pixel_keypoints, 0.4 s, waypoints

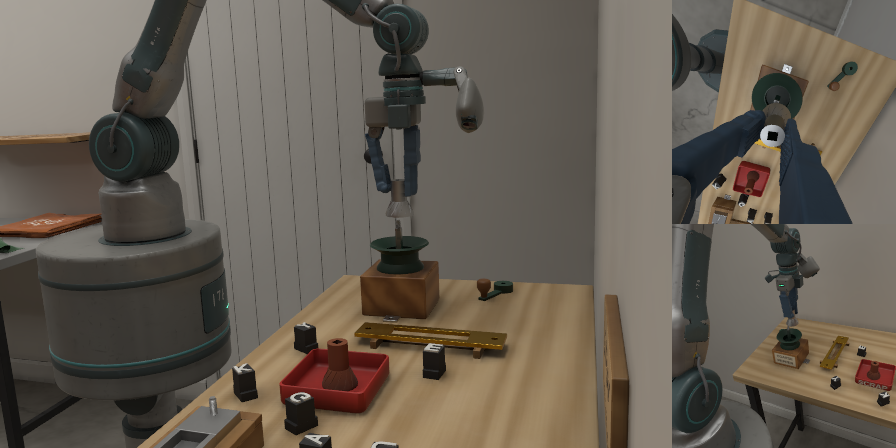R 115 -58 1091, 5 98 19, 95 1 -32, 25. Camera 1255, -6 -98 -20

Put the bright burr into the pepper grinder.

R563338515561447512571448517
